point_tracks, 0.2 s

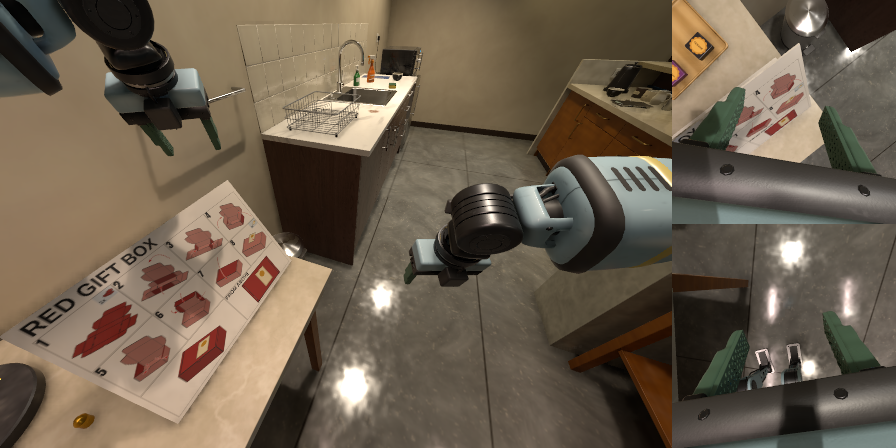R 188 111 461, 0 56 83, 100 0 0, 70. L -265 -146 412, -14 40 91, 95 -22 24, 70. Base. Head 0 42. Camera 568, 0 -74 -67
0: (452.1, 250.1, 0.361)
1: (404.7, 276.8, 0.461)
2: (448.4, 276.9, 0.461)
10: (151.8, 79.9, 0.303)
11: (217.4, 140.4, 0.423)
12: (163.6, 147.1, 0.401)
base: (0.000, 0.000, 0.000)
head: (0.000, 0.733)

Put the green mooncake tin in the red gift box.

0: (451.5, 250.1, 0.361)
1: (404.4, 276.8, 0.461)
2: (448.0, 276.8, 0.461)
10: (136.4, 109.8, 0.327)
11: (200.4, 159.6, 0.448)
12: (148.1, 170.1, 0.419)
